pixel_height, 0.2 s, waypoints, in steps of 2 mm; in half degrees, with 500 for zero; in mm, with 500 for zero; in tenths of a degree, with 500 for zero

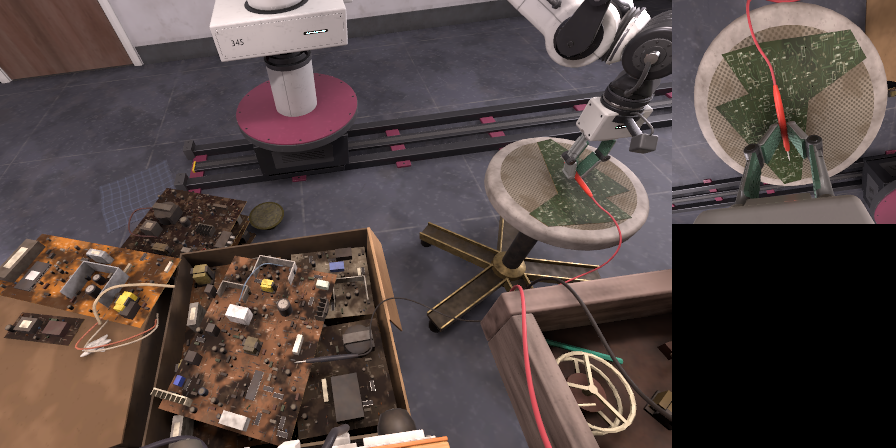R 452 506 495, 0 100 0, -100 0 -8, 9. Base. Camera 990, -6 79 61, 100 7 0

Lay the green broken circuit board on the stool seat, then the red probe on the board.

R572174238500500500491 B500500500
